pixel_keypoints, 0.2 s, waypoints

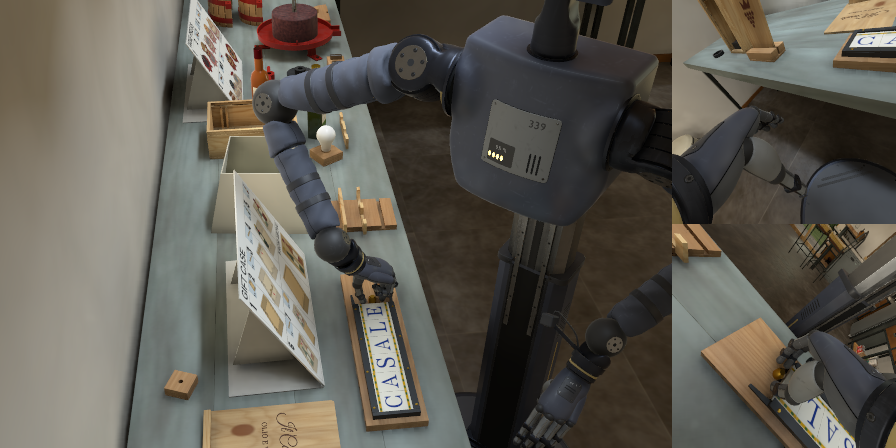R 82 161 1667, 0 79 61, 91 -25 32, 28, tips 16 24 125, 24 68 126, 7 67 125, -10 40 66, -22 40 59. L 381 383 1455, -27 66 70, 53 -51 68, 96, tips 15 12 123, 21 -106 124, 4 -106 125, -12 -107 122, -28 -104 102. Base. Camera 1960, 0 -79 -61

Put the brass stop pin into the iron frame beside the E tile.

R537531489523600488548589491t495491500i500506500m500507501r500500500l501499501 L723745500 B500500500
